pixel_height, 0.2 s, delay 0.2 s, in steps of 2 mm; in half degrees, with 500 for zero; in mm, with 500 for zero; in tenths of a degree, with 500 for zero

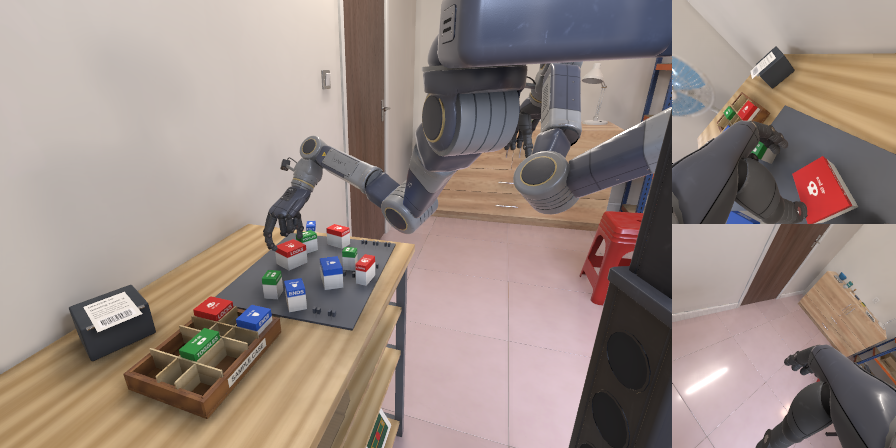R 464 201 972, 0 100 0, 2 0 100, 96, tips 15 -12 123, 21 106 124, 4 106 125, -13 107 122, -28 104 102. L -148 386 884, 0 100 -1, 70 1 71, 73, tips 15 -2 124, 24 -91 126, 6 -90 126, -10 -40 66, -21 -39 59. Base. Camera 1259, -2 37 93, 100 5 0

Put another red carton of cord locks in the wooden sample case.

R518148529500500500500 L288237431501505500500t500500500i500500500m500500500r500500500l501500500 B500500500
